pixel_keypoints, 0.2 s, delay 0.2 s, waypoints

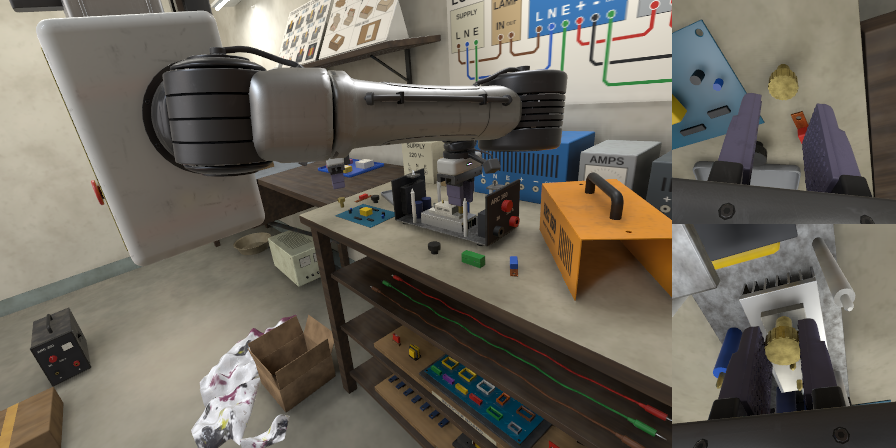R 299 -62 854, 16 92 37, -83 32 -45, 22. L 8 -134 1169, 17 91 37, -8 -36 93, 32. Base. Camera 395, -16 -92 -37

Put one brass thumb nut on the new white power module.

R621386499627460484619461515 L495384499 B500500500
